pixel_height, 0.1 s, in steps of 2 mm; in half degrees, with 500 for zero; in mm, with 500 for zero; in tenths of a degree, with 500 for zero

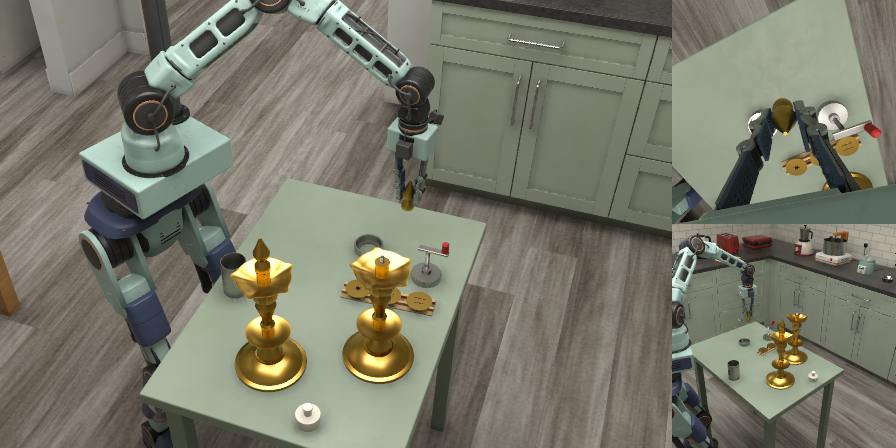R 162 1176 1478, 1 100 1, 87 0 -49, 30. Base. Camera 2132, 0 65 76, 100 1 0

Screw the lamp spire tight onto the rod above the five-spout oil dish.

R403190494500489501470 B500500500
